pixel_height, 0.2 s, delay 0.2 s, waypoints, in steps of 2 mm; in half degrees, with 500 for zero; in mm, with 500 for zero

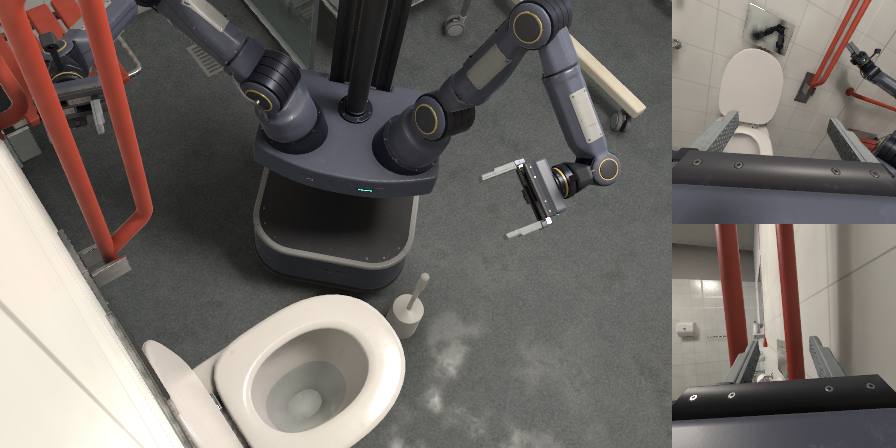R -333 939 628, 32 -37 -87, -94 -3 -34, 61. L 411 1134 631, -92 7 -39, -39 -27 88, 110. Camera 2041, 8 89 45, 100 -9 0

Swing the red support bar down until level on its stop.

R071152556 L497205454
